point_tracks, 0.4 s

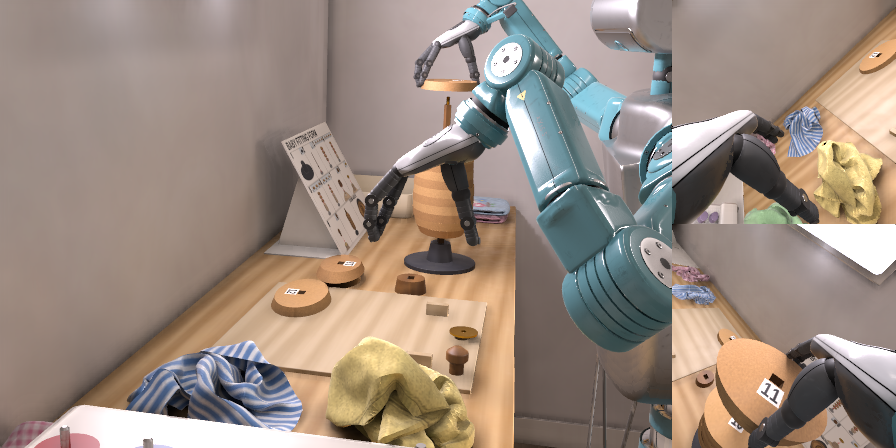R 242 -304 1709, -4 100 6, -99 -3 -14, 96, tips 15 -15 122, 21 108 123, 5 108 125. L 107 10 969, -2 97 24, 98 7 -21, 96, tips 15 12 123, 21 -106 124, 4 -106 125. Base. Camera 1289, 2 -97 -24
0: (450.2, 24.7, 1.701)
1: (473.7, 82.7, 1.717)
2: (421.3, 79.9, 1.700)
3: (0.015, -0.015, 0.122)
4: (0.021, 0.108, 0.123)
5: (0.005, 0.108, 0.125)
10: (427.9, 133.1, 0.940)
11: (471.1, 235.1, 0.957)
12: (376.0, 227.9, 0.981)
13: (0.015, 0.012, 0.123)
14: (0.021, -0.106, 0.124)
15: (0.004, -0.106, 0.125)
base: (0.000, 0.000, 0.000)

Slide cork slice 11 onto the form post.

0: (449.7, 30.7, 1.702)
1: (472.1, 88.8, 1.719)
2: (421.2, 85.9, 1.703)
3: (0.015, 0.005, 0.126)
4: (0.020, 0.094, 0.127)
5: (0.005, 0.101, 0.126)
10: (428.0, 133.0, 0.940)
11: (471.2, 235.0, 0.957)
12: (376.1, 227.8, 0.981)
